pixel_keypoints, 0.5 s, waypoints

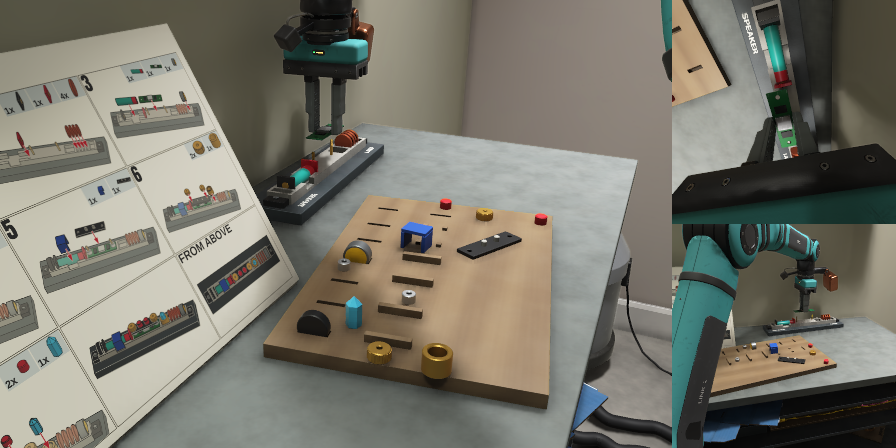R -15 -145 991, -1 92 39, -93 -15 34, 25. Camera 358, 1 -92 -40

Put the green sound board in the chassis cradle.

R487242516499367516474362514
